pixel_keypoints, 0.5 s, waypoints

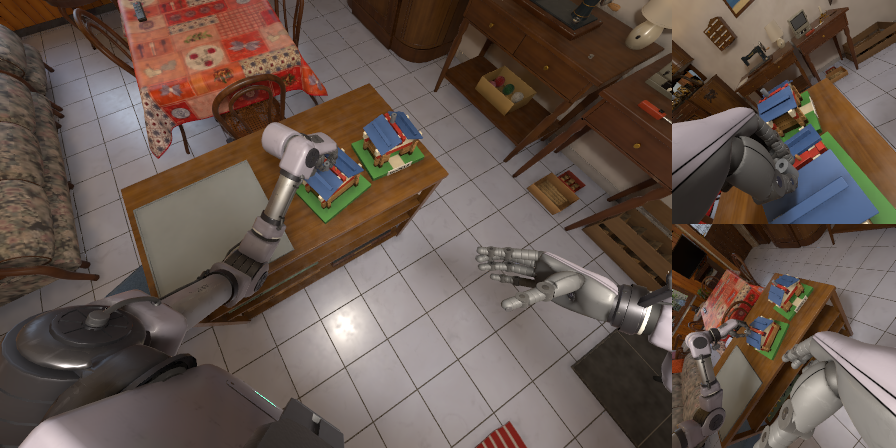R 269 89 406, -94 15 30, 18 -52 83, 96, tips 15 -12 123, 26 105 124, 5 106 125, -16 106 122, -40 102 103. L -28 -185 756, 5 32 95, -74 65 -18, 10, tips 14 -32 124, 21 -57 126, 5 -57 125, -12 -42 57, -27 -39 52. Base. Head 30 69. Camera 838, 0 -36 -93

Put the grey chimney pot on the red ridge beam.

R746567500t500500500r500500500 L497369504497410505502404502t501492498i499505498m500503499r500500500l500500500
